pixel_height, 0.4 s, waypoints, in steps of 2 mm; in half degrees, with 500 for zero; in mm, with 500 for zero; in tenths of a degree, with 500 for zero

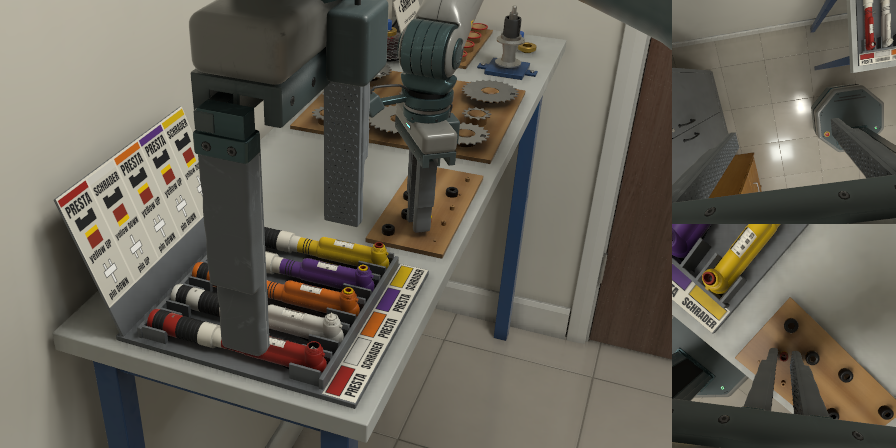R 126 664 1085, 0 100 0, -23 0 97, 18. L -20 290 426, 0 100 0, 38 0 92, 128. Base. Camera 1542, 0 53 85, 100 -1 0

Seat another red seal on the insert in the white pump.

R418215441500500500482 L298259626500500500500 B500500500
